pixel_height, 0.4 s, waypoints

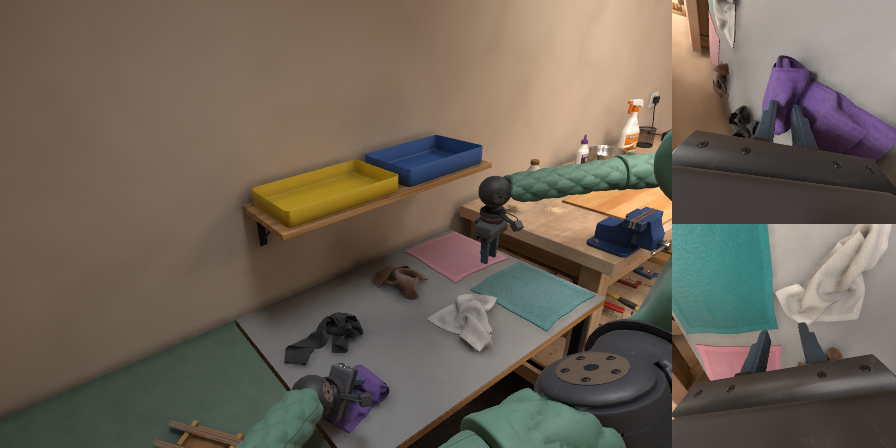R 414 686 1146, 0 100 0, -71 0 -71, 40. L 0 817 787, 45 58 67, -33 81 -49, 20. Camera 856, -3 43 90, 100 6 0

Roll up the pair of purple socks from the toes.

R488255171 L351390048497500502503
